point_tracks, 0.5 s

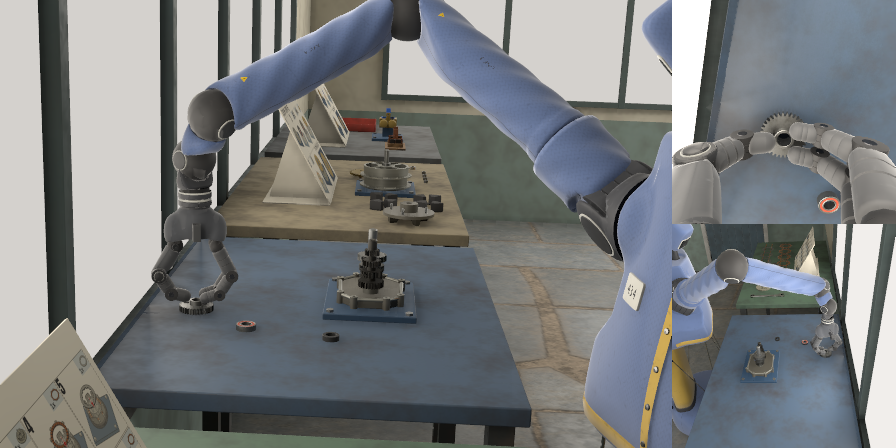R -256 140 1812, -2 98 22, 98 -2 19, 15, tips 0 -22 159, 15 16 160, -15 16 160. Base. Camera 567, 3 -97 -22
0: (194.5, 235.8, 1.786)
1: (185.9, 299.8, 1.809)
2: (204.9, 299.1, 1.815)
3: (0.000, -0.022, 0.159)
4: (0.015, 0.016, 0.160)
5: (-0.015, 0.016, 0.160)
base: (0.000, 0.000, 0.000)

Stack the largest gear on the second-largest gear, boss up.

0: (194.5, 233.6, 1.785)
1: (189.9, 297.6, 1.809)
2: (200.9, 297.2, 1.813)
3: (0.000, -0.009, 0.153)
4: (0.015, 0.006, 0.155)
5: (-0.015, 0.007, 0.155)
